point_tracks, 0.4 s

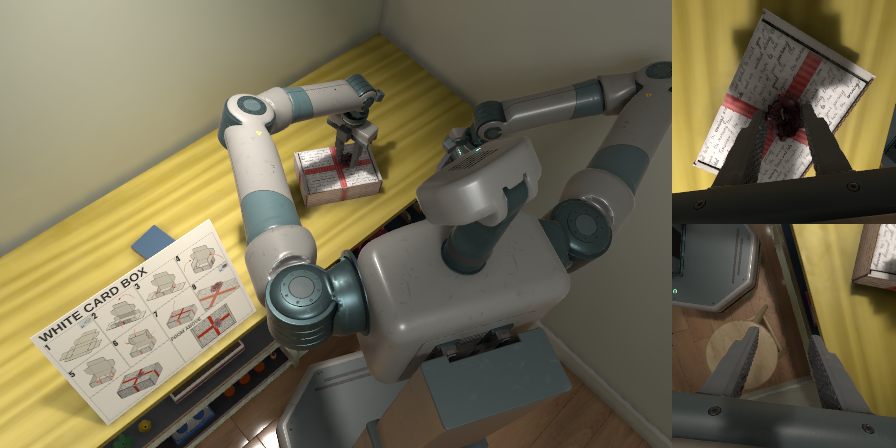R 273 -92 1472, -28 53 80, -30 -84 46, 57. L 30 -182 1570, -9 50 86, 79 56 -24, 40. Base. Camera 1367, 8 -50 -86
0: (461.3, 158.6, 1.377)
1: (445.9, 199.5, 1.455)
2: (434.6, 175.7, 1.490)
10: (350.6, 129.6, 1.467)
11: (354.5, 163.1, 1.563)
12: (337.2, 151.5, 1.577)
base: (0.000, 0.000, 0.000)

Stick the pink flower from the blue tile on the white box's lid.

0: (461.2, 158.5, 1.377)
1: (445.9, 199.5, 1.455)
2: (434.6, 175.6, 1.490)
10: (349.8, 134.4, 1.485)
11: (357.0, 169.5, 1.578)
12: (333.4, 153.6, 1.599)
